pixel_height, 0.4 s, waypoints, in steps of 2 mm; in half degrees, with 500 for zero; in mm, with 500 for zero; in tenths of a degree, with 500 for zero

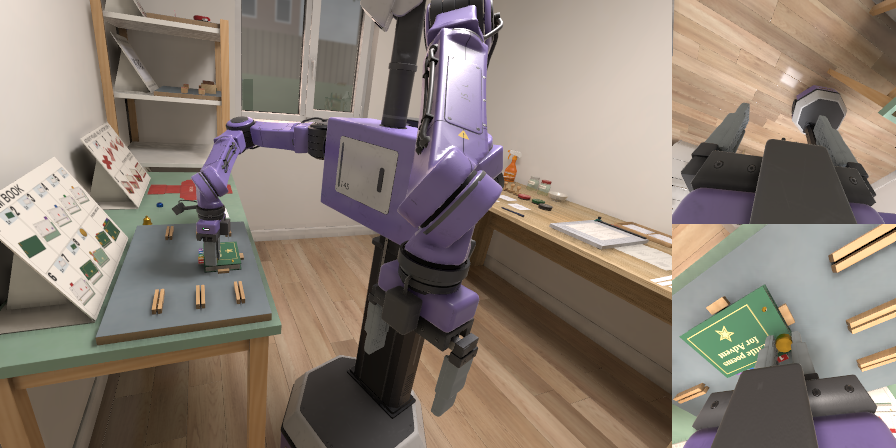R -289 475 827, 0 100 0, 5 0 -100, 23. L 114 298 305, 0 100 0, -62 0 78, 94. Base. Camera 1294, 4 38 92, 99 -10 0

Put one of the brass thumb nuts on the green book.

R212258409500616500477 L405367498 B500500500
